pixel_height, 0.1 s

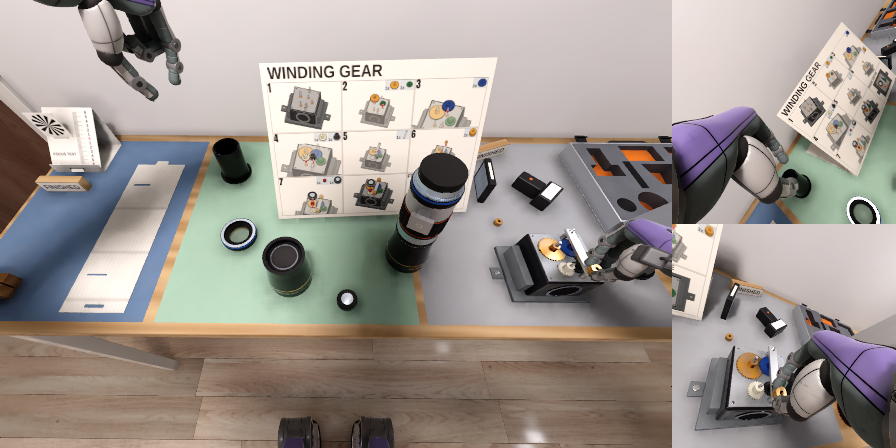R 411 405 180, 0 100 0, 48 1 88, 6, tips 14 36 124, 24 58 125, 5 57 124, -10 43 56. L -220 198 342, 0 100 0, -50 0 -87, 11, tips 15 -28 124, 15 -65 126, 6 -44 74, -10 -40 66. Base. Head 0 57. Camera 522, 0 84 54, 100 0 0

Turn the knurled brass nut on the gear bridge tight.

R598266117500554499494t504521492i498490496m500493497r500500500 L160080323500500500501t500501500i500500500m500500500r500500500 B500500500 E500500
